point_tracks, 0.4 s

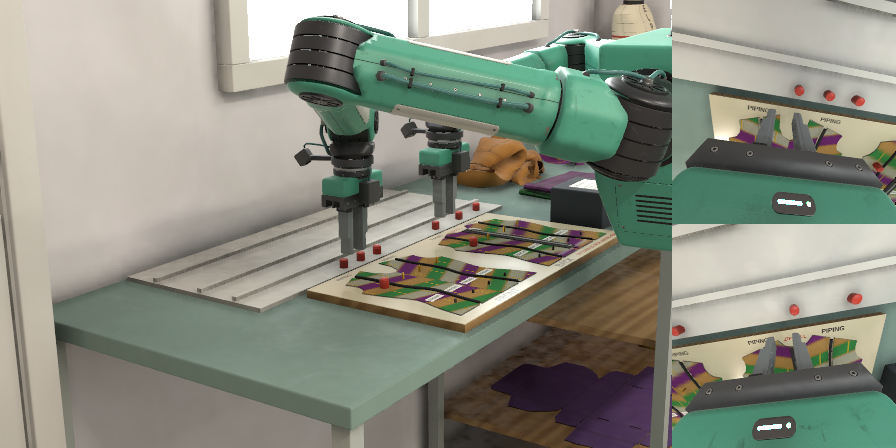R 207 -29 1961, 3 97 25, 60 -22 77, 25. L 29 34 1732, 2 97 25, 60 -21 77, 25. Base. Camera 532, -2 -97 -25
0: (443.6, 145.5, 1.931)
1: (437.6, 210.3, 1.943)
2: (449.9, 205.5, 1.978)
10: (351.5, 173.4, 1.702)
11: (360.2, 240.6, 1.750)
12: (344.4, 246.6, 1.715)
base: (0.000, 0.000, 0.000)

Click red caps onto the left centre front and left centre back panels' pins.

0: (434.9, 146.9, 1.968)
1: (429.0, 210.5, 1.981)
2: (441.2, 205.6, 2.016)
10: (342.1, 175.6, 1.738)
11: (350.7, 241.2, 1.786)
12: (335.1, 247.2, 1.751)
